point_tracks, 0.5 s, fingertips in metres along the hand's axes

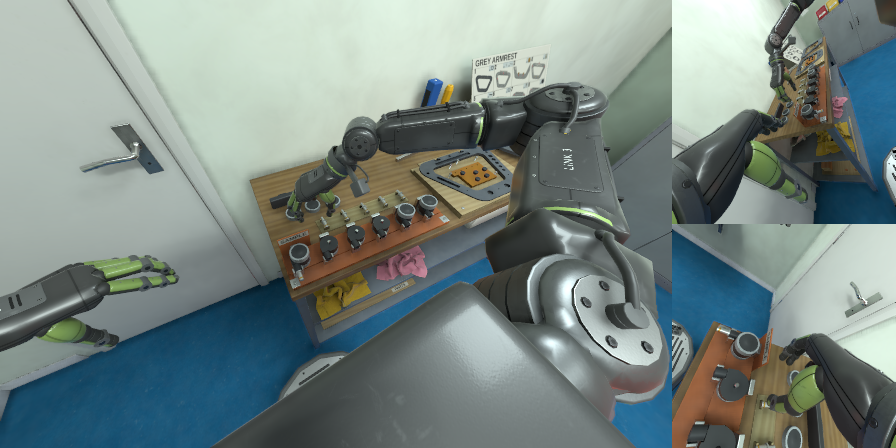R -53 -25 566, 1 57 82, -99 11 -7, 56, tips 15 11 124, 23 82 126, 7 82 125, -10 40 66, -21 39 59. L -304 130 348, 20 40 89, -61 77 -21, 96, tips 15 12 123, 21 -106 124, 4 -106 125, -13 -107 122, -28 -104 102. Base. Head -30 52. Camera 551, 0 -61 -79
0: (309.2, 178.1, 0.468)
1: (329.0, 211.6, 0.569)
2: (298.8, 214.8, 0.564)
3 thumb: (0.015, 0.011, 0.124)
4 index: (0.023, 0.082, 0.126)
5 middle: (0.007, 0.082, 0.125)
6 ring: (-0.010, 0.040, 0.066)
7 little: (-0.021, 0.039, 0.059)
10: (29.6, 298.7, 0.241)
11: (108.7, 339.2, 0.336)
12: (167.6, 276.1, 0.360)
13 thumb: (0.015, 0.012, 0.123)
14 index: (0.021, -0.106, 0.124)
15 middle: (0.004, -0.106, 0.125)
16 ring: (-0.013, -0.107, 0.122)
17 little: (-0.028, -0.104, 0.102)
base: (0.000, 0.000, 0.000)
head: (-0.524, 0.909)

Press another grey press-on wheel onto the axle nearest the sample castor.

0: (286.5, 179.6, 0.557)
1: (307.6, 206.1, 0.662)
2: (281.7, 206.5, 0.662)
3 thumb: (0.015, 0.010, 0.124)
4 index: (0.023, 0.083, 0.126)
5 middle: (0.007, 0.083, 0.125)
7 little: (-0.022, 0.039, 0.059)
10: (29.5, 298.2, 0.241)
11: (108.6, 338.8, 0.336)
12: (167.5, 275.8, 0.361)
